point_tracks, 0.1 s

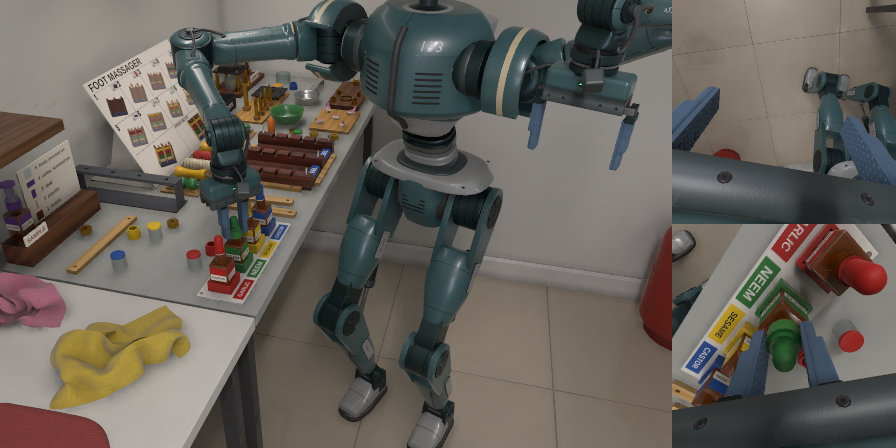R -205 10 1207, -1 84 54, -78 33 -54, 29. L 354 -110 890, -1 85 53, -82 -31 48, 110. Base. Camera 753, 1 -84 -53
0: (228.7, 175.6, 1.143)
1: (244.1, 224.1, 1.221)
2: (223.0, 232.3, 1.194)
10: (591.6, 69.9, 0.826)
11: (529.9, 138.4, 0.921)
12: (618.2, 160.3, 0.858)
base: (0.000, 0.000, 0.000)

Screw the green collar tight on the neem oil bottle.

0: (228.0, 175.8, 1.142)
1: (242.6, 224.7, 1.219)
2: (223.6, 232.1, 1.195)
10: (591.6, 70.1, 0.826)
11: (529.9, 138.5, 0.921)
12: (618.2, 160.5, 0.858)
